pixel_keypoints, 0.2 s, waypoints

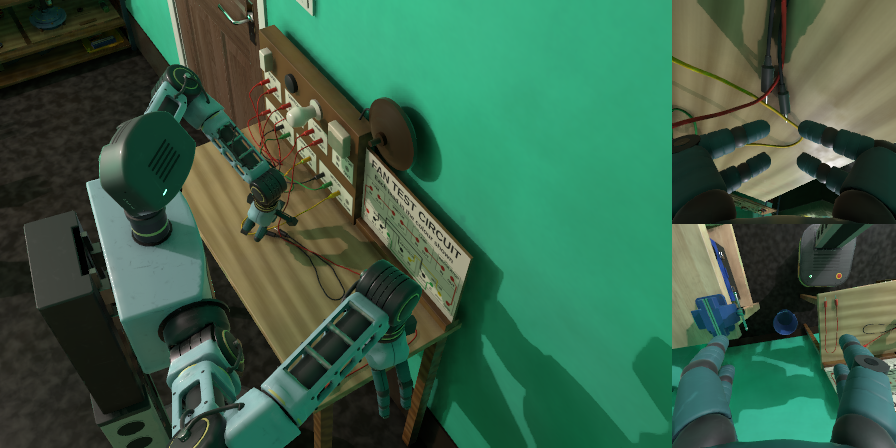R 65 231 1036, -2 63 77, -39 -72 58, 112, tips 19 -66 131, 19 66 131, -19 66 131, -19 -66 131. L -196 1 1732, -17 41 90, -47 77 -44, 23, tips 19 20 109, 19 -20 109, -19 -20 109, -19 20 109. Base. Camera 1382, 2 -63 -77

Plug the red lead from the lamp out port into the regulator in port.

R545658500558769500523665500 L430474506422512506430493506t500501501i500500500m500500500r500500500
